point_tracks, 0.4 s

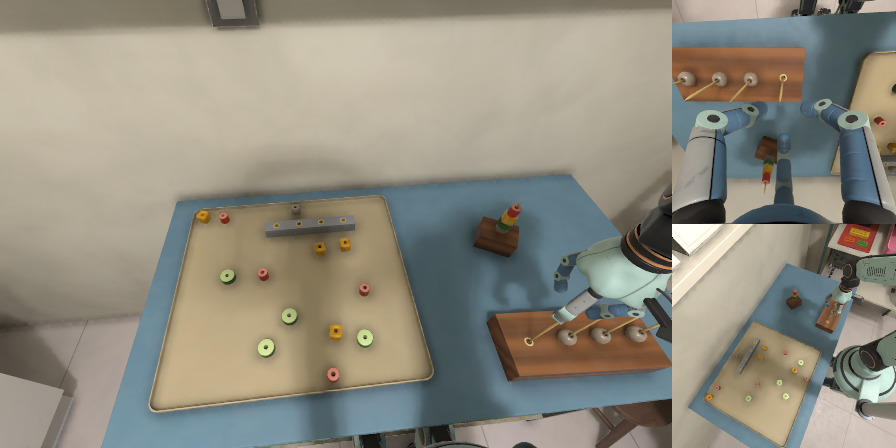R 381 129 488, 1 62 78, -89 -35 28, 44, tips 0 -30 147, 26 15 146, -26 15 146. Base. Camera 1469, 0 -62 -79
0: (627.7, 265.1, 0.393)
1: (594.3, 311.9, 0.479)
2: (549.8, 294.9, 0.497)
3: (0.000, -0.030, 0.147)
4: (0.026, 0.015, 0.146)
5: (-0.026, 0.015, 0.146)
base: (0.000, 0.000, 0.000)

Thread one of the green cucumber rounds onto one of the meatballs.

0: (541.2, 264.1, 0.413)
1: (523.2, 309.3, 0.498)
2: (482.9, 292.9, 0.516)
